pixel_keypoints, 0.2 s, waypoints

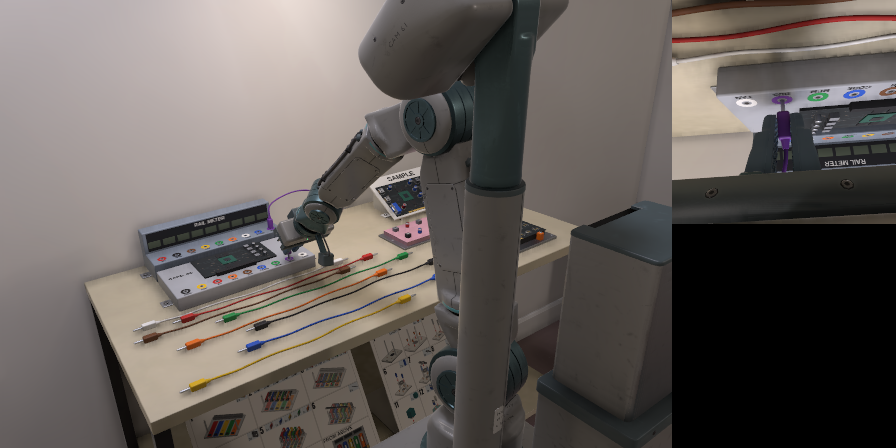R -100 51 1197, -36 42 83, -84 25 -49, 11. Base. Camera 570, -5 -92 -39

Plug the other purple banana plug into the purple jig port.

R471508506458541503451544507 B500500500
